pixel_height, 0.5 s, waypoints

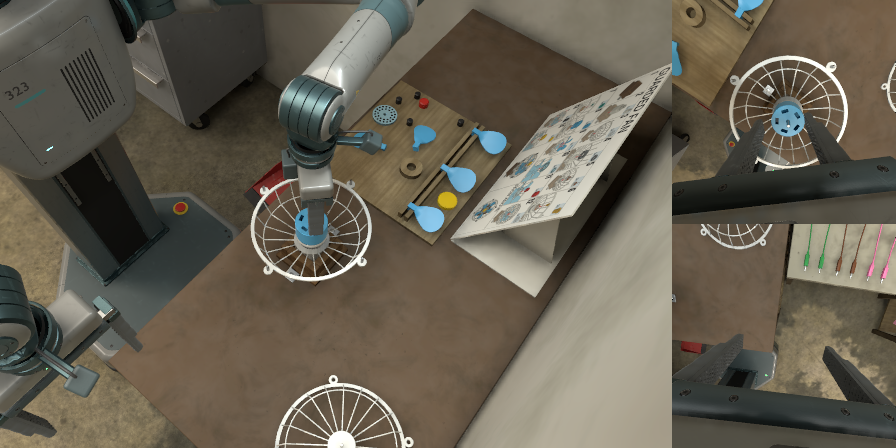R -295 716 164, 0 100 0, -63 0 -78, 128. L -15 798 477, 0 100 1, 12 1 -99, 65. Base. Camera 952, 3 87 49, 100 -3 0

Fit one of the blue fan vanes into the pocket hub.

R089382237500500500500 L349149161518536481470 B500500500
